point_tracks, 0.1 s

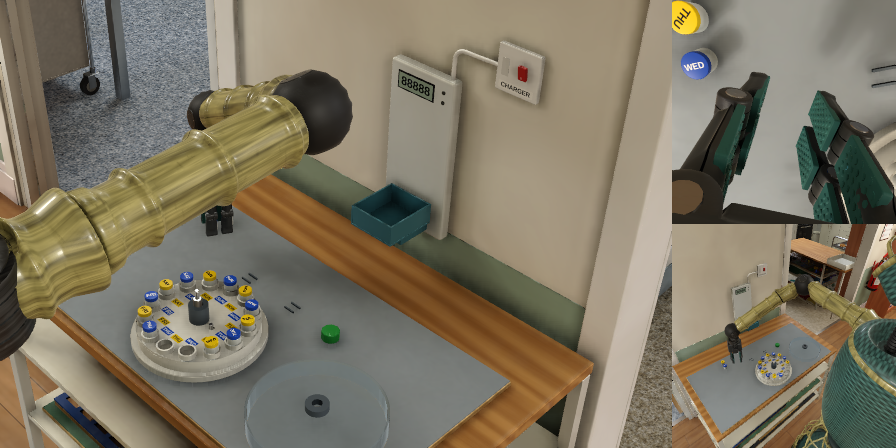R -231 -9 1984, -3 82 57, 30 55 -78, 34. Base. Camera 1243, 2 -81 -58
0: (213.1, 165.5, 1.916)
1: (212.7, 210.9, 2.005)
2: (218.6, 226.2, 1.963)
base: (0.000, 0.000, 0.000)

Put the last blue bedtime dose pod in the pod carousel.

0: (209.6, 157.2, 1.957)
1: (206.5, 202.2, 2.045)
2: (218.6, 215.7, 2.008)
